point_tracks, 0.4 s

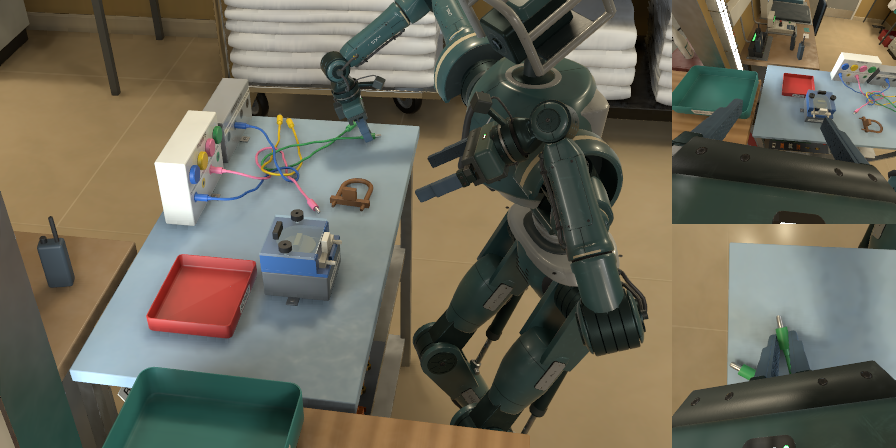R 79 -226 2267, 39 72 58, 11 58 -80, 14. L 149 -75 1410, -82 35 45, 24 -49 84, 110. Base. Camera 1189, -4 -80 -60
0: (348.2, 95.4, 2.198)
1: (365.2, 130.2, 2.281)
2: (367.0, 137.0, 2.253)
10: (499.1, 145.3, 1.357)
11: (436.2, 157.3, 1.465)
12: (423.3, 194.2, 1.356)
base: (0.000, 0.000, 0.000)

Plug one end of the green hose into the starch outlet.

0: (345.8, 84.1, 2.180)
1: (363.7, 121.4, 2.255)
2: (364.3, 125.4, 2.239)
